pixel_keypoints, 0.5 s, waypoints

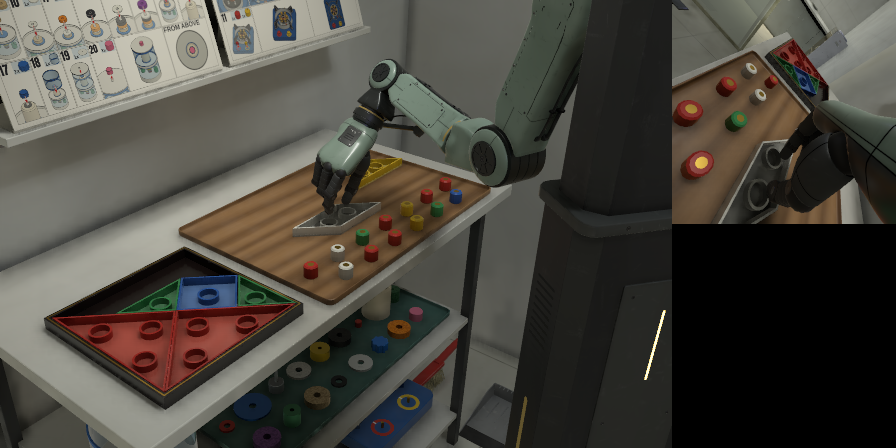R 5 -45 1468, -18 80 58, -63 36 -69, 20, tips 19 29 149, 20 84 150, 8 52 89, -13 48 80. Base. Camera 718, 1 -88 -48

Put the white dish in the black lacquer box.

R513405508510474510495486507t500499500i500502500m500500500r500500500 B500500500
